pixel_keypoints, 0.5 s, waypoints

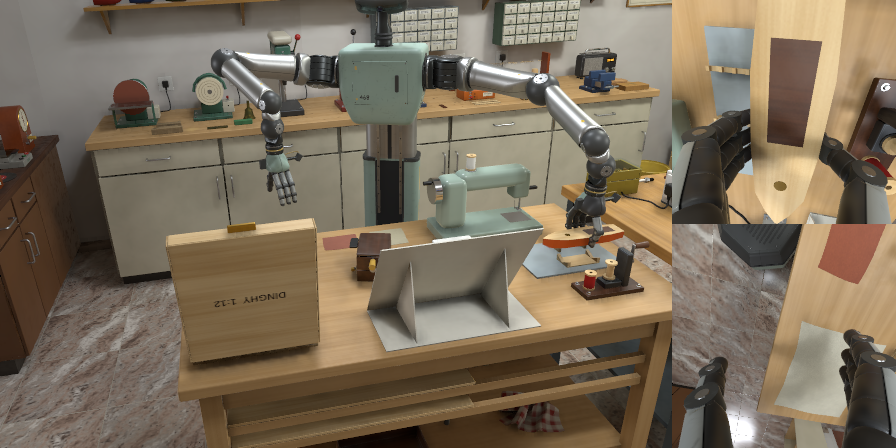R -197 -105 1997, 5 91 41, 51 33 -80, 126, tips 0 -75 145, 23 74 147, 0 74 147, -23 74 147. L 759 34 1774, 1 86 51, 23 50 -84, 60, tips 0 41 145, 23 -36 147, 0 -36 146, -23 -36 147. Base. Camera 1675, -4 -91 -41

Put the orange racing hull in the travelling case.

R439404500i500500500m500500500r500500500 L759408470757470475745455469t500484497i500509498m500509499r500509498 B500500500
